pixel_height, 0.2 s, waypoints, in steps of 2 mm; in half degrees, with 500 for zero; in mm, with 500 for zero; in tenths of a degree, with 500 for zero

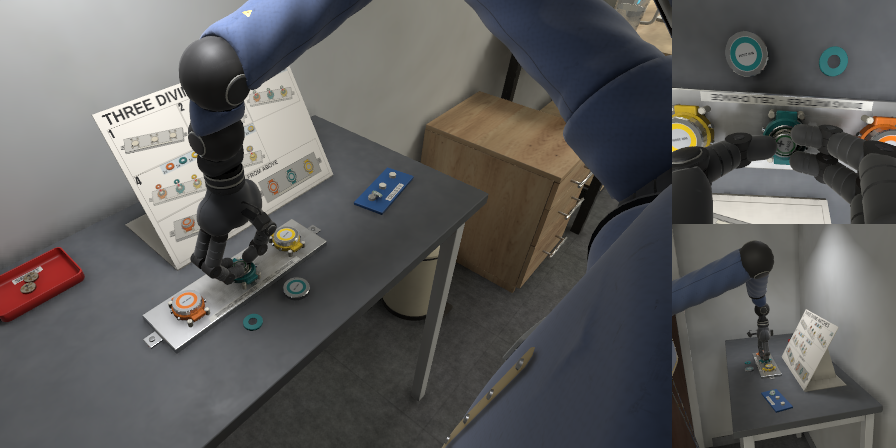R -168 596 583, 0 100 0, -68 0 -73, 13, tips 0 -19 159, 15 16 160, -15 17 161. Base. Camera 1511, 0 65 76, 100 0 0

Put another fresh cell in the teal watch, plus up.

R240265457500500500487t500505498i500497499m500496498 B500500500
